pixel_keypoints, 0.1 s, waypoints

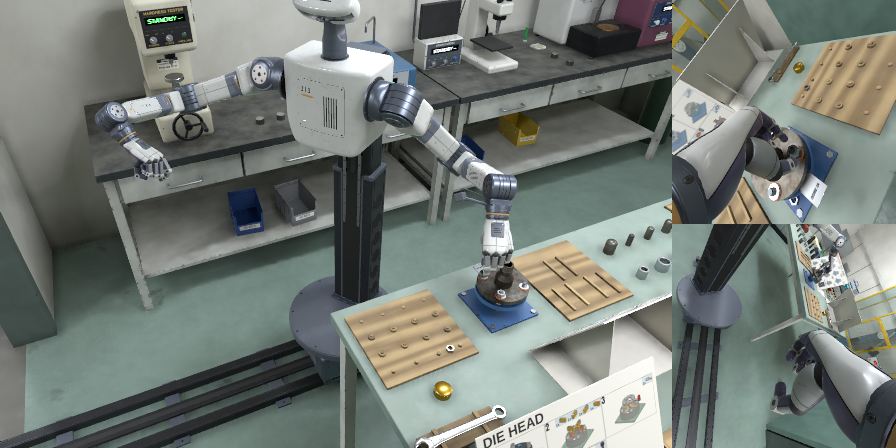R -563 -130 1624, -4 92 40, 98 11 -14, 22, tips 16 21 107, 17 72 108, 7 44 74, -10 40 66, -22 39 60. L 408 118 1438, 0 79 61, 12 -61 78, 15, tips 15 -26 124, 16 -68 126, 6 -43 74, -10 -40 66, -21 -39 60. Base. Camera 1906, -1 -79 -61

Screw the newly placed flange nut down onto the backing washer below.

R314379500311435501325437500t500500501i500501500m500500500r500500500l500500500 L655512500644556502649571498t500500500i500500500m500500500r500499499l500500500 B500500500
